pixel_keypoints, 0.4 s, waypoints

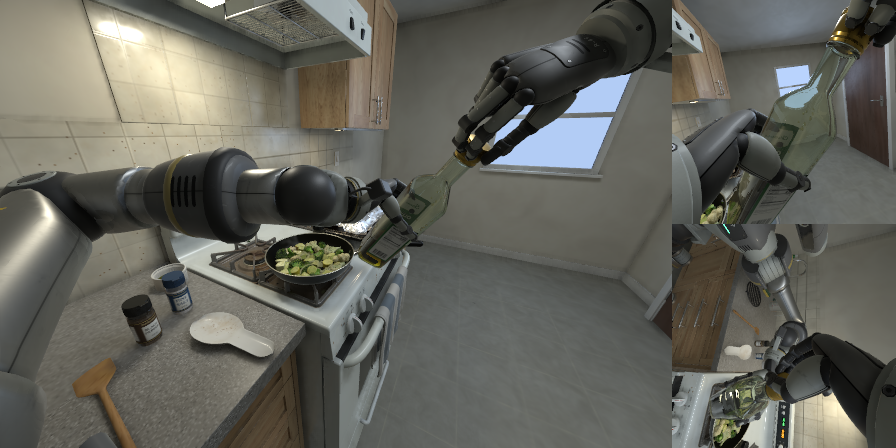R 165 -87 261, -30 52 80, -92 8 -39, 7, tips 26 33 101, 18 50 103, 5 54 104, -9 36 47, -18 35 42. L 130 -10 382, 73 57 37, -31 76 -57, 58, tips 15 -3 106, 17 -77 107, 3 -71 107, -11 -74 102, -24 -73 92. Head 28 22. Camera 440, 0 -93 -37

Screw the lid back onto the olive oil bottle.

R770195498650388507629385490t493490503i501505502m501504502r500500500l500500500 L527420492572512508577469487t495468497i502509501m501515497r501503500l501501500
